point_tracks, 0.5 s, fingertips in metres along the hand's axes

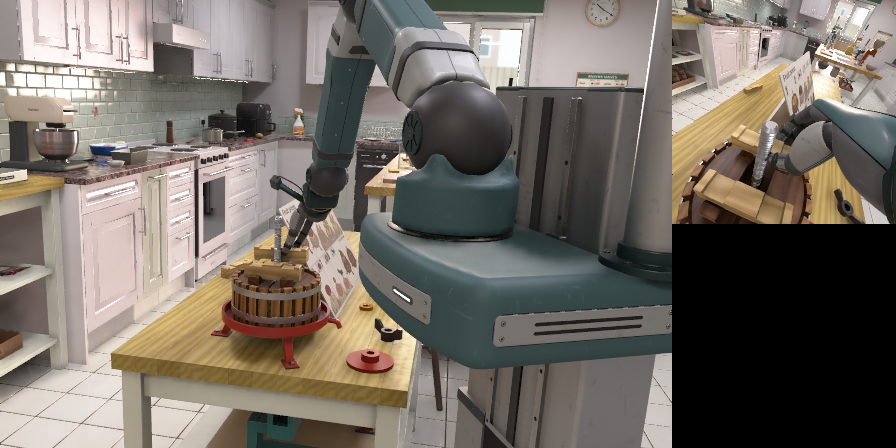R -102 49 1309, -46 83 30, 20 -24 95, 18, tips 15 29 124, 22 62 125, 4 63 125. Base. Camera 531, 4 -98 -21
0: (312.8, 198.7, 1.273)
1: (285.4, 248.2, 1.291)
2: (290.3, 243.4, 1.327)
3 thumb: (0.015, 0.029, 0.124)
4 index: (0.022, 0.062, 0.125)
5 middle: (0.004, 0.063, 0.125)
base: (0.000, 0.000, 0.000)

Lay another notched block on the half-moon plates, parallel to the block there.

0: (312.2, 204.4, 1.274)
1: (285.9, 252.7, 1.300)
2: (288.9, 249.6, 1.323)
3 thumb: (0.017, 0.053, 0.115)
4 index: (0.021, 0.048, 0.120)
5 middle: (0.004, 0.054, 0.122)
